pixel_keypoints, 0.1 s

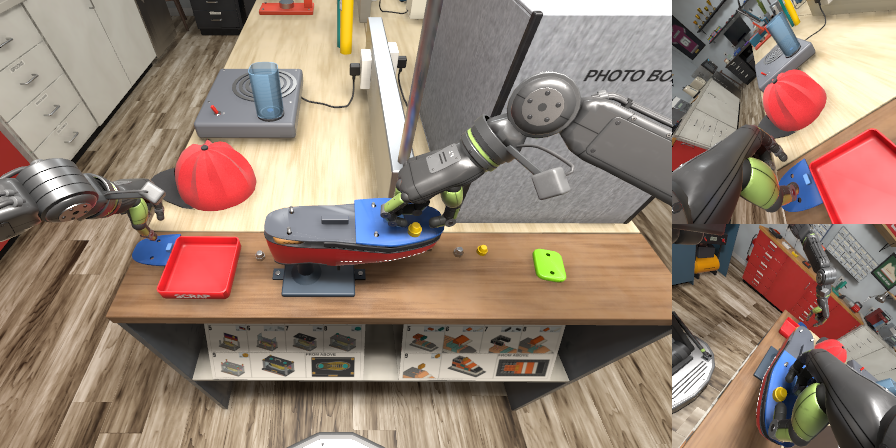R 123 4 505, 0 64 77, -100 0 0, 19, tips 17 24 107, 17 70 108, 6 44 74, -10 40 66, -21 39 60. L -348 1 637, -3 64 77, 5 77 -63, 20, tips 15 -23 124, 15 -71 126, 6 -43 74, -10 -40 66, -21 -39 60. Base. Head 0 50. Camera 1393, 0 -64 -77

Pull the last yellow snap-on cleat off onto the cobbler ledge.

R594426532590511527563511527t500500500i500500500m500500500r500500500l500500499 L292430500317513497323486503t500500500i500500500m500500500r500500500l500500500 B500500500
